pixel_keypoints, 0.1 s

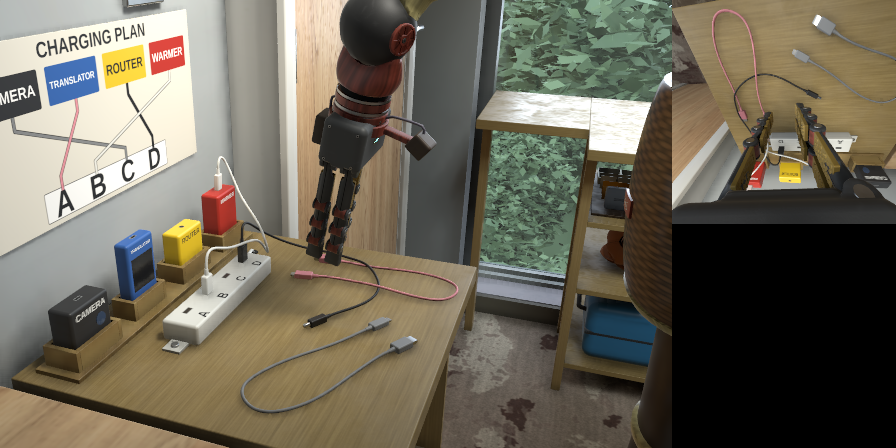R -4 17 873, -18 82 55, -39 45 -80, 36. Base. Camera 457, 1 -92 -39

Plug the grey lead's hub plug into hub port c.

R518406484520518481489544485 B500500500
